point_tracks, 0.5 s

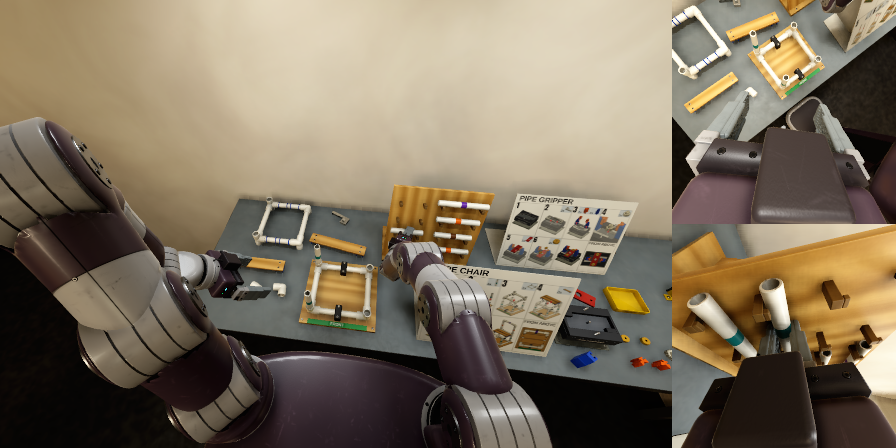R 278 33 1042, 45 -49 75, 3 -83 -56, 20. L -198 127 664, 49 22 84, 59 63 -51, 94. Base. Camera 985, 0 -63 -78
0: (399.5, 249.6, 0.953)
1: (407.3, 236.0, 1.054)
2: (409.2, 227.5, 1.031)
10: (209.6, 271.8, 0.563)
11: (263.9, 293.2, 0.635)
12: (243.3, 259.0, 0.693)
base: (0.000, 0.000, 0.000)

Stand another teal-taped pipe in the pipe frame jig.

0: (400.4, 252.1, 0.922)
1: (408.0, 235.5, 1.018)
2: (409.2, 231.2, 1.007)
10: (209.7, 271.8, 0.563)
11: (264.0, 293.1, 0.635)
12: (243.4, 258.9, 0.693)
